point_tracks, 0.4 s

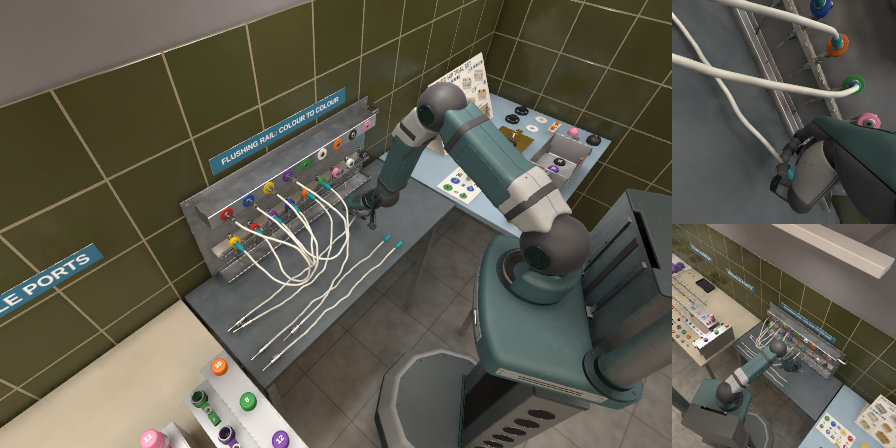R 74 -30 1283, 15 43 89, -85 -40 34, 0, tips 18 38 106, 20 54 108, 7 44 63. Base. Camera 983, 1 -66 -75
0: (352.4, 197.7, 1.176)
1: (358.6, 215.6, 1.279)
2: (353.7, 213.4, 1.286)
3: (0.018, 0.038, 0.106)
4: (0.020, 0.054, 0.108)
5: (0.007, 0.044, 0.063)
base: (0.000, 0.000, 0.000)

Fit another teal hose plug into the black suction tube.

0: (353.4, 190.0, 1.177)
1: (363.0, 206.5, 1.280)
2: (357.7, 205.2, 1.287)
3: (0.019, 0.051, 0.100)
4: (0.021, 0.042, 0.101)
5: (0.007, 0.045, 0.063)
